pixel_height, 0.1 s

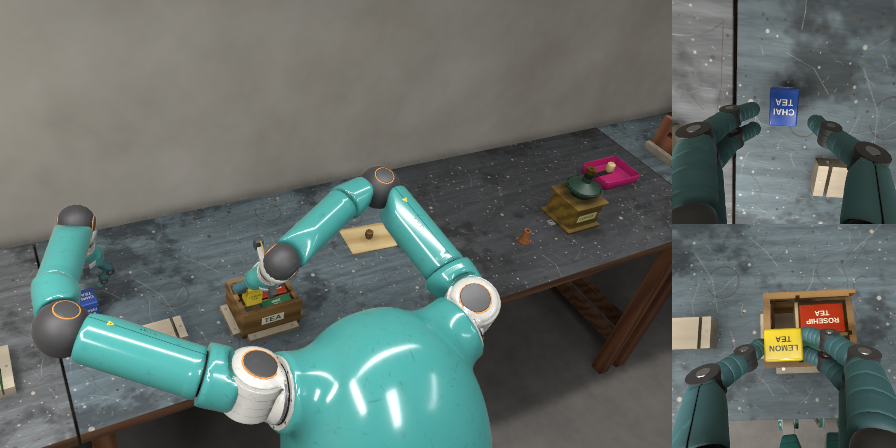R -53 1084 1031, -24 84 49, 89 -1 46, 32, tips 0 -25 145, 12 24 146, -12 24 147. L -429 1134 1032, -9 98 17, 87 -1 50, 48, tips 0 33 145, 12 -32 146, -12 -32 147. Base. Camera 1227, 8 65 76, 99 -12 0

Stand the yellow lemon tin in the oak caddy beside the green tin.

R253287138500500500485t500517495i500487496m500486496 L085287089500500500501t500500500i500500500m500500500
